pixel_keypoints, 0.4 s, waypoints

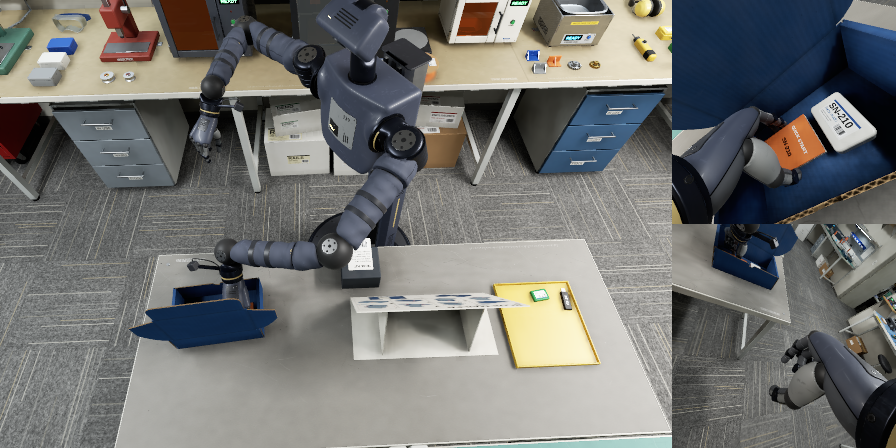R -413 -234 1365, 0 55 83, -41 76 -51, 25, tips 15 19 124, 15 75 126, 6 44 74, -10 40 66, -21 39 60. L -303 272 1225, 0 56 83, -13 -82 55, 72, tips 15 -8 124, 24 -96 127, 6 -95 125, -10 -43 56, -22 -42 51. Base. Camera 1186, 0 -56 -83

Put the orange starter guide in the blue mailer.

R368356500381391498375402502t500500500m500501499r500500500l499500499 L390605489399603496399657485t500519499i500492498m500487500r501502504l501503504 B500500500
